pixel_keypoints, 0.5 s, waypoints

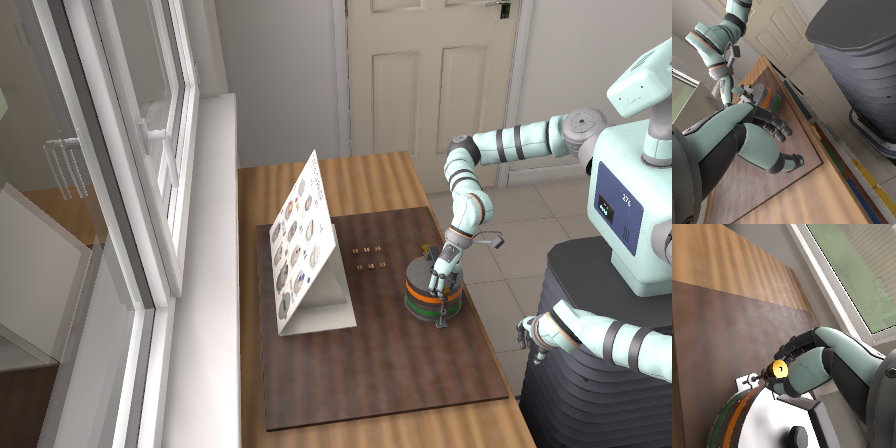R 254 154 1473, 4 79 62, -74 44 -51, 25, tips 13 20 105, 21 58 106, 5 58 106. L 394 256 1268, 4 79 61, 23 59 -78, 30, tips 13 -18 105, 20 -60 105, 5 -61 105. Base. Camera 1954, -4 -79 -61

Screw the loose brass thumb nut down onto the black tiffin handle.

R609537500602585506611607494t500499500i499503499m500502499 L703625500698700502689677498t500500500i500500500 B500500500
